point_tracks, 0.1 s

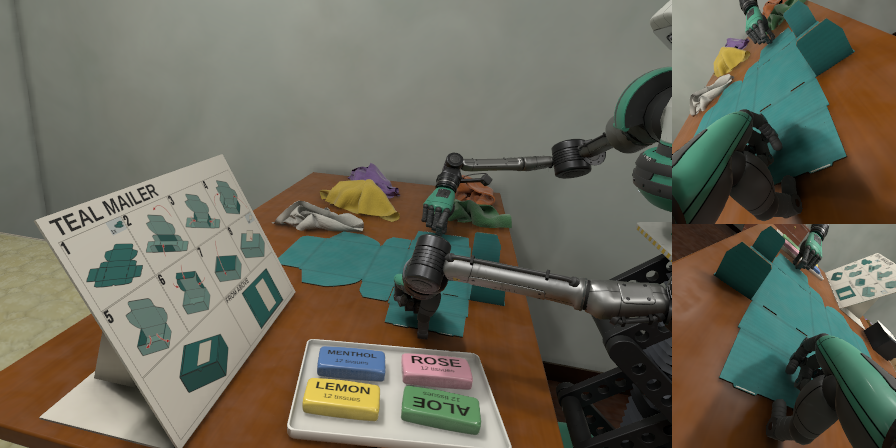R 286 36 1287, -13 98 17, -39 11 -91, 20, tips 16 22 108, 17 70 107, 6 43 74, -10 40 66, -21 39 60. L 154 180 843, -3 88 47, -14 46 -88, 21, tips 16 -21 107, 17 -70 108, 6 -44 74, -10 -40 66, -21 -39 60. Base. Camera 434, 5 -95 -32
0: (446.3, 193.1, 1.266)
1: (440.4, 235.2, 1.305)
2: (437.7, 237.3, 1.268)
3: (0.016, 0.022, 0.108)
4: (0.017, 0.070, 0.107)
5: (0.006, 0.043, 0.074)
6: (-0.010, 0.040, 0.066)
7: (-0.021, 0.039, 0.060)
10: (428.8, 267.1, 0.787)
11: (420.9, 330.6, 0.825)
12: (420.3, 315.9, 0.861)
13: (0.016, -0.021, 0.107)
14: (0.017, -0.070, 0.108)
15: (0.006, -0.044, 0.074)
16: (-0.010, -0.040, 0.066)
17: (-0.021, -0.039, 0.060)
base: (0.000, 0.000, 0.000)

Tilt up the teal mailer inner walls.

0: (446.3, 192.3, 1.260)
1: (440.4, 234.9, 1.297)
2: (437.8, 236.7, 1.262)
3: (0.017, 0.023, 0.107)
4: (0.017, 0.070, 0.108)
5: (0.006, 0.044, 0.074)
7: (-0.021, 0.039, 0.059)
10: (429.8, 263.5, 0.790)
11: (422.0, 326.2, 0.830)
12: (421.5, 312.3, 0.864)
13: (0.017, -0.023, 0.107)
14: (0.016, -0.070, 0.108)
15: (0.006, -0.043, 0.074)
